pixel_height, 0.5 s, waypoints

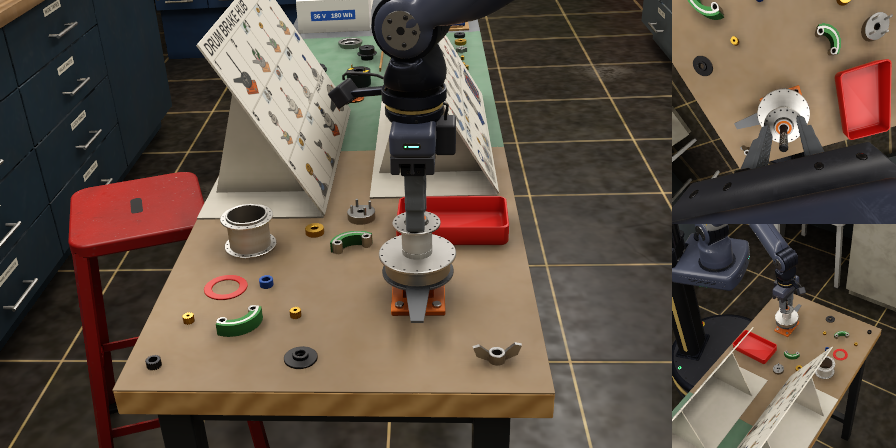R 61 456 847, -1 100 1, 13 0 99, 38. Camera 573, -3 48 88, 100 7 0

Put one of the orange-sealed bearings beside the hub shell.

R415209119500500500462
